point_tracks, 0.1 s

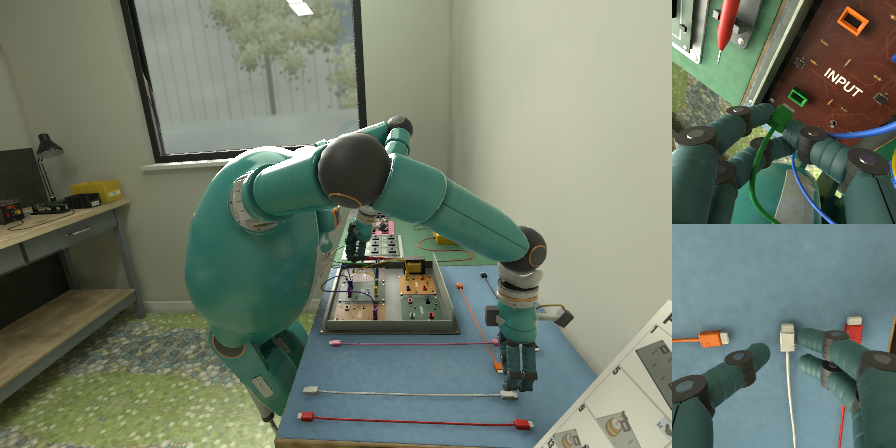R 304 262 635, 8 95 29, -14 30 -94, 21, tips 0 -19 146, 12 18 147, -12 18 146. L 53 104 1162, -22 80 55, 32 59 -74, 0, tips 0 7 143, 12 -15 148, -12 4 141. Base. Camera 501, -8 -96 -28
0: (514.6, 313.1, 0.600)
1: (506.9, 366.3, 0.654)
2: (514.3, 382.4, 0.616)
3: (0.000, -0.019, 0.146)
4: (0.012, 0.018, 0.147)
5: (-0.012, 0.018, 0.146)
10: (361.4, 225.6, 1.095)
11: (352.7, 258.0, 1.154)
12: (350.5, 253.8, 1.169)
13: (0.000, 0.007, 0.143)
14: (0.012, -0.015, 0.148)
15: (-0.012, 0.004, 0.141)
base: (0.000, 0.000, 0.000)

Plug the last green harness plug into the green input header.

0: (514.6, 313.3, 0.600)
1: (507.0, 366.4, 0.654)
2: (514.3, 382.5, 0.616)
3: (0.000, -0.020, 0.145)
5: (-0.012, 0.018, 0.147)
10: (361.6, 230.0, 1.092)
11: (353.0, 261.2, 1.156)
12: (350.7, 256.8, 1.170)
13: (0.000, -0.020, 0.125)
14: (0.012, 0.017, 0.132)
15: (-0.012, 0.016, 0.133)
